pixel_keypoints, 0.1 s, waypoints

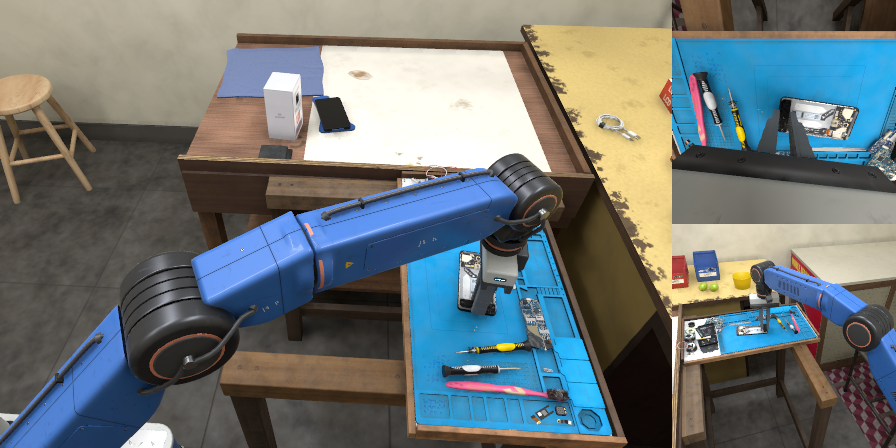R 265 145 874, 1 70 72, 21 -70 68, 17. Camera 1470, 0 -70 -72

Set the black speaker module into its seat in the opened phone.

R656555502641627504641606500
